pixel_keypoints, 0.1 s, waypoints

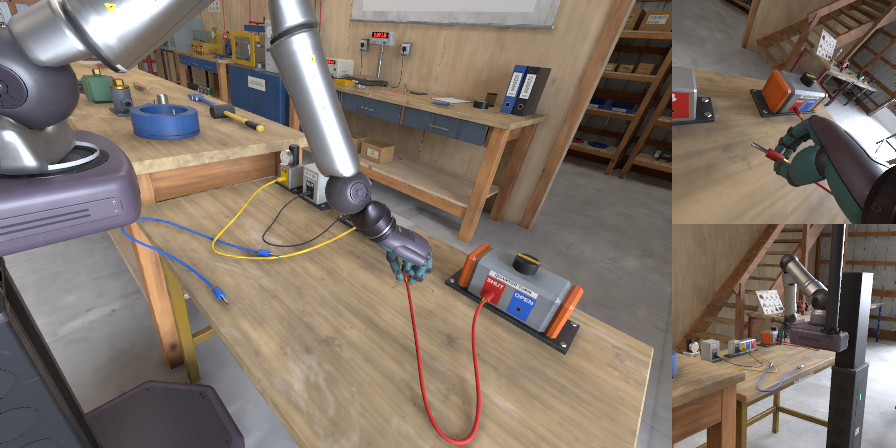R 143 105 648, 4 81 58, 100 0 -7, 8, tips 14 36 124, 23 60 125, 6 58 125, -10 41 58, -22 41 53. Base. Camera 460, 9 -86 -49

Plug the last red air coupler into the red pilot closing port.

R554482495557552501567551495t502522491i498489496m500491496r500501498l500501498 B500500500
